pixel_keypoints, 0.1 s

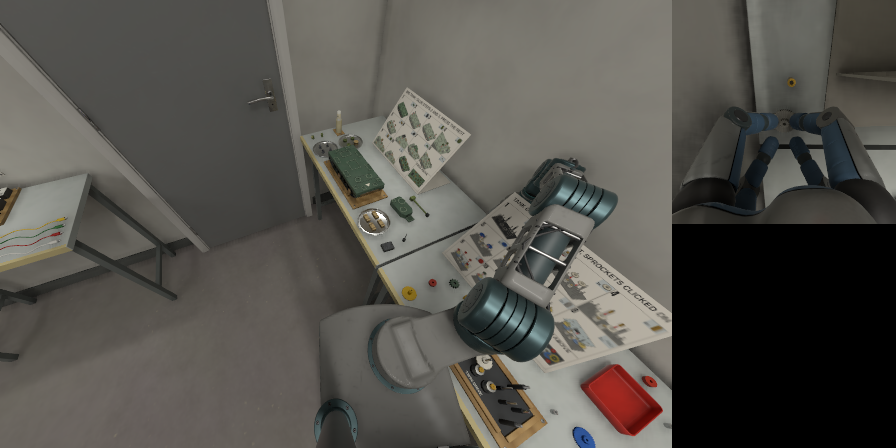R 635 5 870, 0 58 81, -94 -29 20, 29, tips 0 -24 158, 23 0 158, 0 24 158, -24 0 158. Base. Camera 756, 0 -58 -82

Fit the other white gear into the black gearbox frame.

R679476517664506516653502514t500501500i500500500m500500500r500500500 B500500500
